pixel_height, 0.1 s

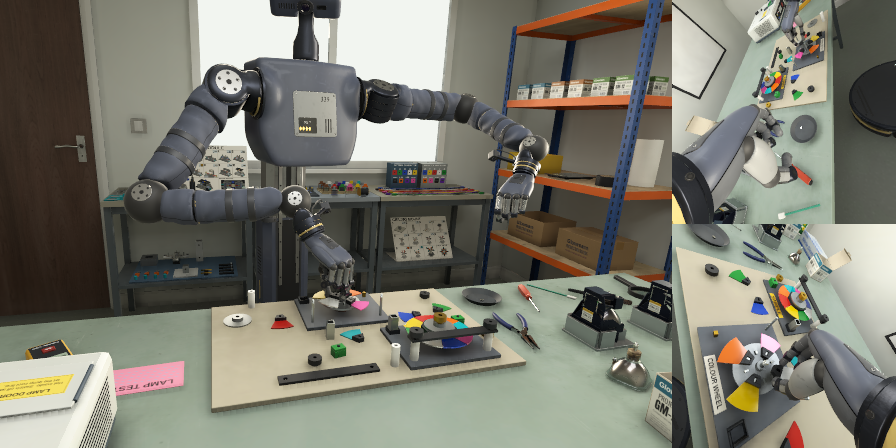R 12 376 868, -1 100 0, 86 0 -50, 11, tips 15 28 125, 15 64 126, 7 44 67, -10 41 59, -22 41 54. L 462 256 1095, 0 100 0, 67 0 75, 17, tips 17 -25 106, 17 -69 108, 6 -44 74, -10 -40 66, -22 -39 60. Base. Camera 444, 1 24 97, 100 -3 0

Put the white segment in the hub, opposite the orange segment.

R335292068500500500490t500506499i501493498m500500500r500500501l501500501 L503222188500500500501t500500501i499500500m500500500r500500499l500500500 B500500500
